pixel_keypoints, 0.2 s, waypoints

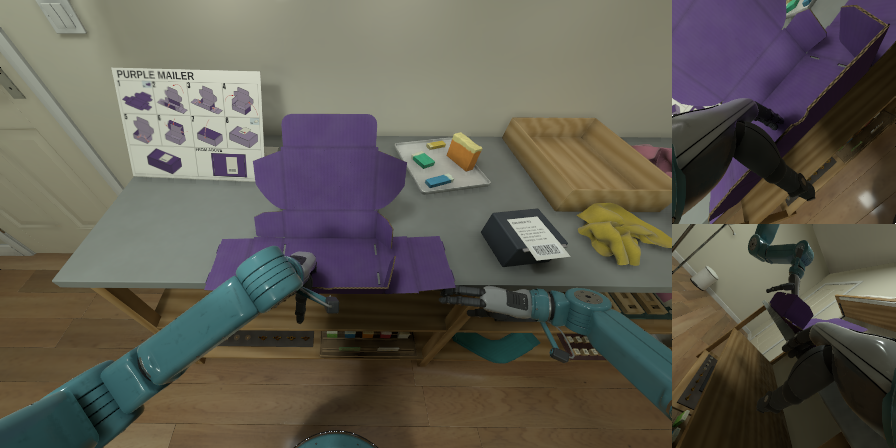R 289 191 637, -52 30 80, -81 -47 -35, 82, tips 15 -1 125, 21 97 126, 5 95 125. L -63 142 574, -1 72 70, -11 69 -71, 96, tips 15 12 123, 21 -106 124, 4 -106 125. Base. Head 0 49. Camera 1346, 0 -66 -75

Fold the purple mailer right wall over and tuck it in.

R683591443636611444615592460t501525500i499484501m499493500 L465548510464639506473574501t500500500i500500500m500512502 B500500500
